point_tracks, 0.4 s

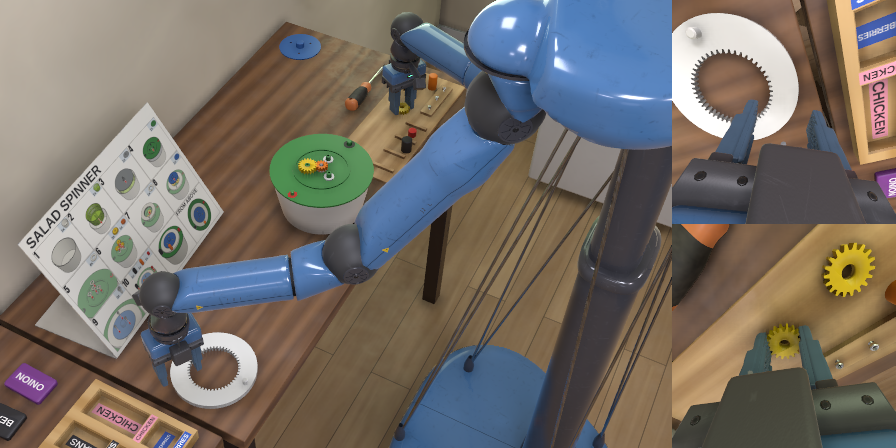R 161 -290 2204, 0 67 74, 86 -37 34, 33. L -287 265 1652, -1 67 74, -86 37 -35, 56. Base. Camera 1458, 0 -67 -74
0: (403.7, 64.8, 2.115)
1: (391.7, 107.8, 2.195)
2: (410.0, 100.7, 2.213)
10: (169.7, 329.9, 1.563)
11: (158.8, 377.1, 1.639)
12: (197.2, 359.2, 1.665)
base: (0.000, 0.000, 0.000)

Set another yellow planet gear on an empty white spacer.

0: (402.1, 58.1, 2.087)
1: (391.8, 101.3, 2.168)
2: (406.9, 95.4, 2.183)
10: (169.7, 329.9, 1.562)
11: (158.8, 377.1, 1.638)
12: (197.2, 359.2, 1.665)
